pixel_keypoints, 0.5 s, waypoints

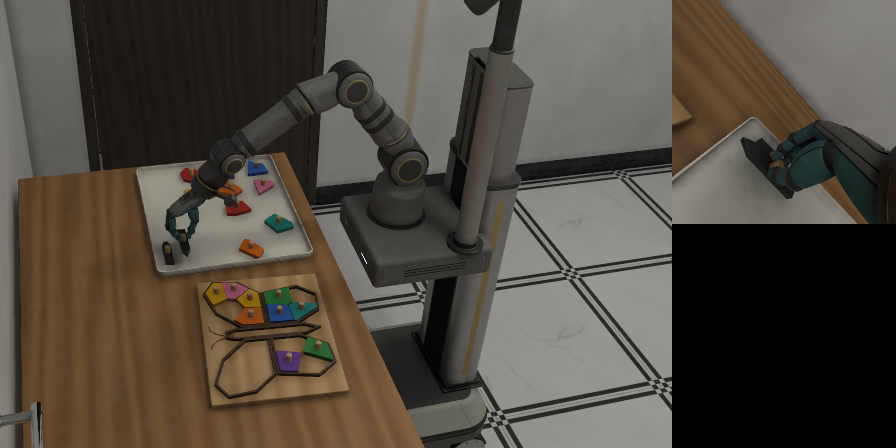R -346 26 1967, -6 81 58, -95 12 -28, 6, tips 13 30 104, 20 48 105, 5 48 105. Base. Camera 2053, 6 -81 -59

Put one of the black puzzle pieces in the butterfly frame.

R377470461380535464373539462t500504499i499498500m500497499 B500500500
